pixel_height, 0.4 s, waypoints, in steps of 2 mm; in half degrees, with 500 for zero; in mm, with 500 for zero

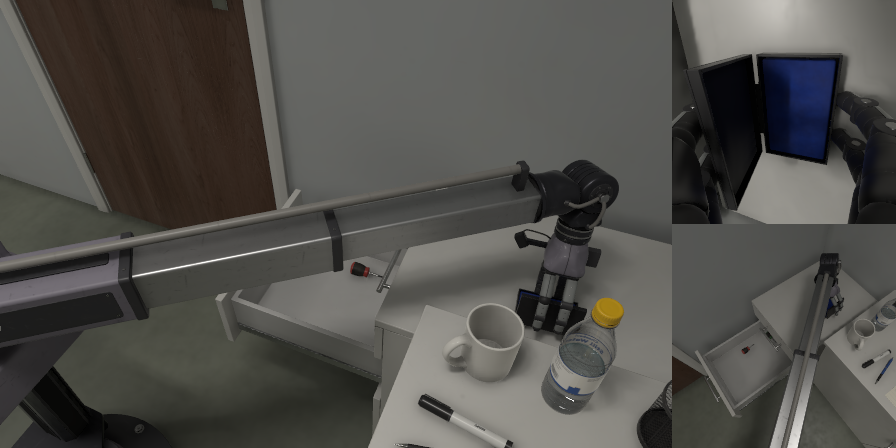R 364 848 602, -10 96 -27, 33 29 90, 98, tips 18 -61 150, 18 53 151, -18 53 150, -18 -52 151. Camera 1485, -3 71 70, 100 4 0

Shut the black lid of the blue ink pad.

R548301317503500499483t500510499i500489499m500489499r500510499
